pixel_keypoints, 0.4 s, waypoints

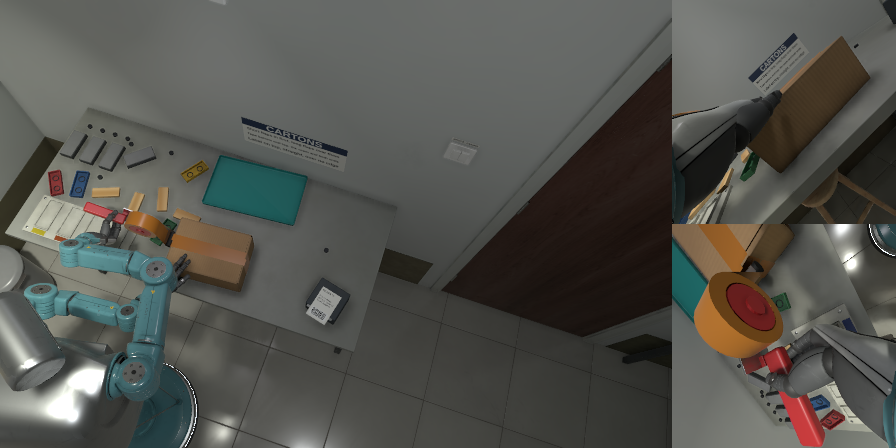R -745 -28 1670, 13 -87 48, 7 49 87, 14, tips 22 34 123, 18 67 126, 4 60 125. L -558 210 1735, 15 1 99, -46 89 7, 30, tips 56 -104 74, 27 -144 97, 4 -154 102. Base. Camera 1758, 8 -40 -91

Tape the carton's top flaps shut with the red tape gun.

R269535508280486512283491505t485520491i502477492m500494497 L325594507339597506343583508t500500500i501514513m500517514
